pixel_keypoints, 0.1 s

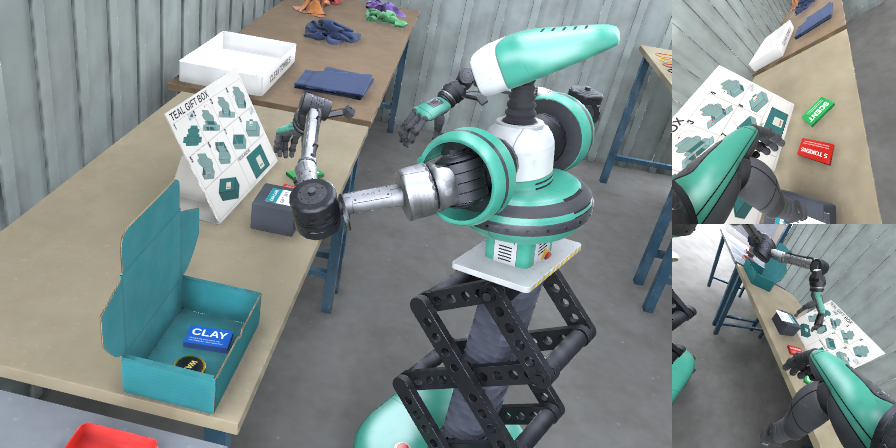R 243 -228 1924, -26 88 39, -79 4 -61, 86, tips 15 -4 125, 21 97 126, 4 97 126, -12 98 121, -27 98 106. L -102 -161 1752, -12 85 51, 41 51 -76, 86, tips 15 4 124, 20 -98 125, 4 -98 125, -13 -98 122, -27 -95 107. Base. Camera 1683, 12 -86 -50

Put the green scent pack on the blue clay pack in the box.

R597319500598380501569378498t500500500i500500500m500500500r500500501l500501500 L471335530475411529457383530t500501500i500500500r500501500l499497498 B500500500
